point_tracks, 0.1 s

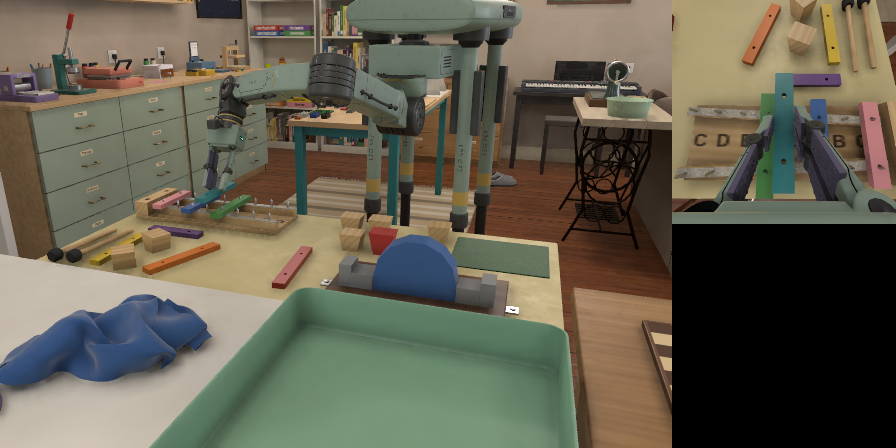R -297 -102 1374, -17 96 -20, -94 -10 32, 25. Base. Camera 471, 0 -94 -34
0: (225.6, 136.7, 1.398)
1: (223.4, 182.5, 1.366)
2: (207.5, 181.1, 1.381)
base: (0.000, 0.000, 0.000)

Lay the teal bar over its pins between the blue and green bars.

0: (224.1, 138.5, 1.422)
1: (220.1, 183.4, 1.393)
2: (207.8, 182.3, 1.404)
